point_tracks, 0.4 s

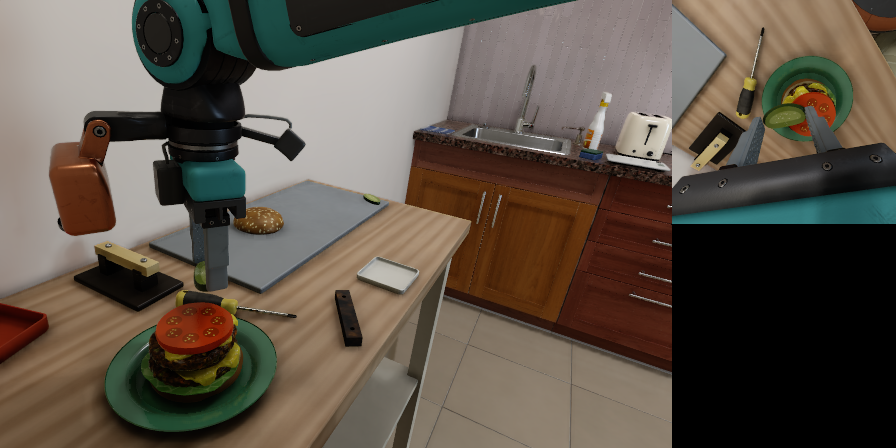R -137 43 439, -9 91 40, 49 38 -78, 53. Camera 331, 9 -92 -39
0: (203.4, 153.7, 0.391)
1: (200.1, 248.4, 0.467)
2: (217.0, 279.5, 0.411)

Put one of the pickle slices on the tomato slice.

0: (167.5, 181.1, 0.350)
1: (173.0, 279.7, 0.427)
2: (179.5, 320.4, 0.368)
